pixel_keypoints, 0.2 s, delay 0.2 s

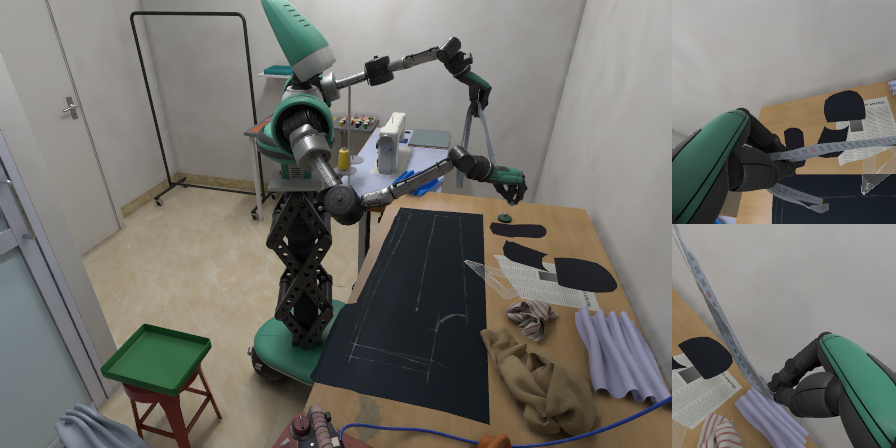R 498 -69 1168, 41 77 50, 91 -40 -13, 0, tips 14 44 124, 25 45 124, 7 52 126, -10 43 56, -22 42 51. L 463 -364 1358, 3 92 38, -99 9 -13, 0, tips 15 -46 125, 21 -52 126, 6 -48 126, -12 -47 122, -28 -49 109. Base. Camera 1731, -1 -86 -51

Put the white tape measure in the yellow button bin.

R665419543663474542673470543t505528486i494490495m498485492r500500500l500500500 L642276501636334501642333501t504471486i498520491m499508496r500500500l500500500
